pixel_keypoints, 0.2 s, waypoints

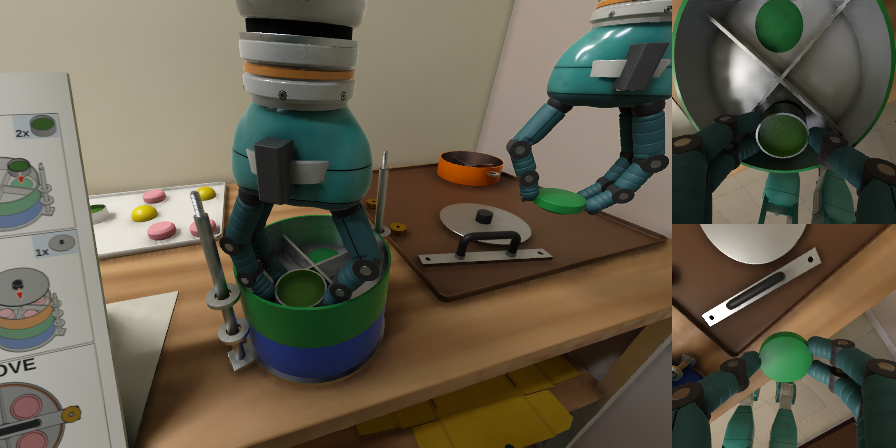R 245 -35 295, 0 87 50, 94 17 -31, 38, tips 0 -28 145, 12 27 146, -12 27 146. L -29 52 233, -6 83 55, 96 21 -21, 38, tips 0 28 146, 12 -27 147, -12 -27 147. Base. Head 30 30. Camera 260, 0 -87 -50

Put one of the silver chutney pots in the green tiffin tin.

R778260497698447491746456506t500509498i500493499m500494499 L465381504501602496433574501t500502500i500498500m500498500 B500499500
